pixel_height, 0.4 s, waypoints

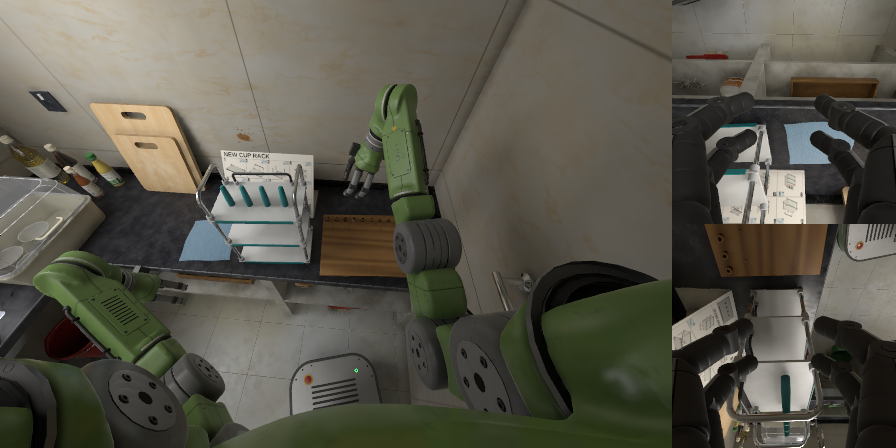R 50 485 489, -33 95 -1, -1 -1 -100, 50, tips 19 -33 147, 18 33 147, -18 33 147, -18 -33 147. L -485 648 215, 3 98 20, -100 1 10, 49, tips 18 33 146, 18 -33 147, -18 -33 147, -18 33 147. Base. Camera 892, 0 81 58, 100 0 0

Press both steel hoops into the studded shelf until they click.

done
